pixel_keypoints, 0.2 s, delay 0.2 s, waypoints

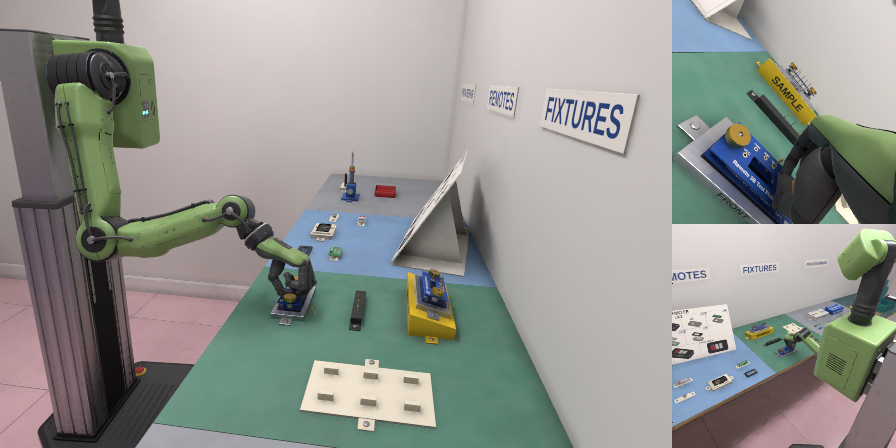R -85 158 936, 8 100 5, 99 -8 -11, 0, tips 18 39 105, 19 52 108, 6 43 71, -10 40 63. Base. Camera 475, 4 -95 -31

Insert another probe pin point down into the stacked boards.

R465512492463598493476597492t499495501i499508500m500500502r500500503 B500500500
